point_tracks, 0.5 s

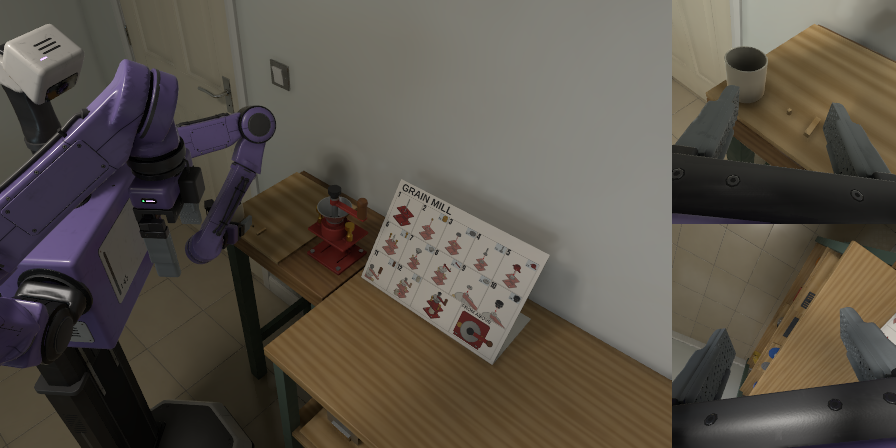R -213 23 714, 1 75 66, 7 -66 75, 94. L -294 -14 1515, 20 -35 92, 98 14 -16, 76. Base. Camera 1085, -1 -75 -66
0: (158.8, 167.2, 0.635)
1: (165.9, 269.8, 0.671)
2: (190.4, 212.8, 0.756)
10: (216.8, 233.3, 1.405)
11: (249.4, 220.6, 1.508)
12: (218.2, 216.0, 1.523)
base: (0.000, 0.000, 0.000)

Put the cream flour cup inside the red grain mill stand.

0: (158.5, 166.2, 0.636)
1: (165.7, 268.7, 0.672)
2: (190.1, 212.0, 0.757)
10: (207.3, 230.9, 1.468)
11: (239.2, 219.0, 1.570)
12: (209.2, 214.7, 1.586)
